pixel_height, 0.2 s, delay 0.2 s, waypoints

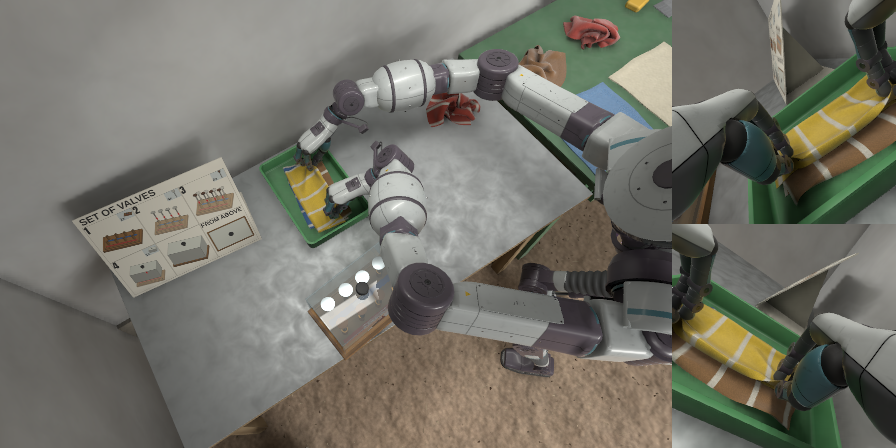R -157 1219 781, -19 97 -13, -83 -23 -50, 0, tips 21 48 152, 30 65 155, 6 64 152. L -76 1221 614, -27 96 -11, 89 29 35, 0, tips 21 -49 153, 29 -68 155, 6 -65 154. Base. Camera 1268, -6 91 42, 100 6 0

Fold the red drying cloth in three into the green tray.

R311163048500500500521t501490501i500513500m500514502 L335208047500500500521t500512501i501489500m500486501 B500500500
